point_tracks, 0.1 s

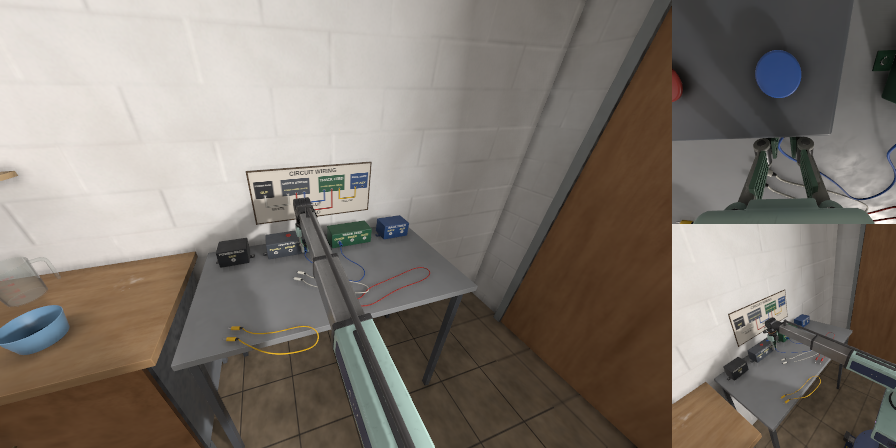R -149 118 1089, -1 87 50, 96 -14 25, 13. Base. Camera 1519, 0 -87 -49
0: (302.7, 226.1, 1.029)
1: (301.0, 247.8, 1.085)
2: (307.7, 246.7, 1.093)
base: (0.000, 0.000, 0.000)

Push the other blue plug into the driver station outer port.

0: (302.6, 226.3, 1.028)
1: (299.4, 248.3, 1.081)
2: (309.2, 246.7, 1.093)
